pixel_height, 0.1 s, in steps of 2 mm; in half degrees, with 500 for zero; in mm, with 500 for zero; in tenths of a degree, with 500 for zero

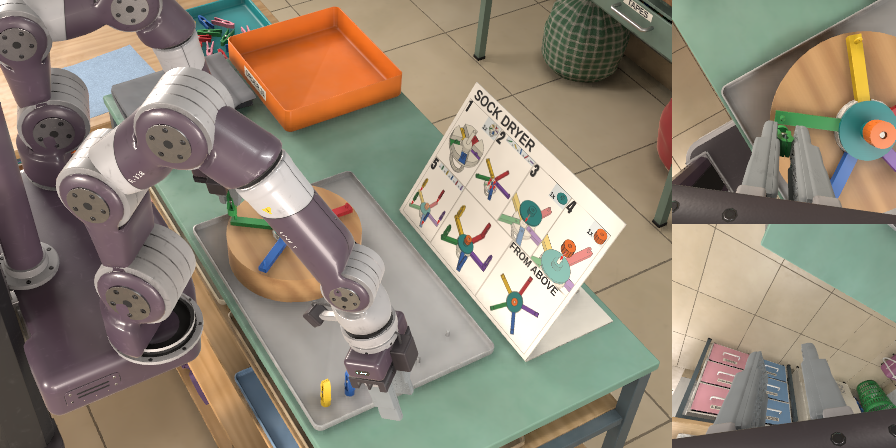R 87 1096 778, 27 96 -8, 38 -3 93, 33. L -179 1240 1319, 7 95 29, 98 -2 -19, 14. Base. Camera 2247, 1 71 71, 100 -1 0

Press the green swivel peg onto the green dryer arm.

R395397575 L232193500500500500486 B500500500
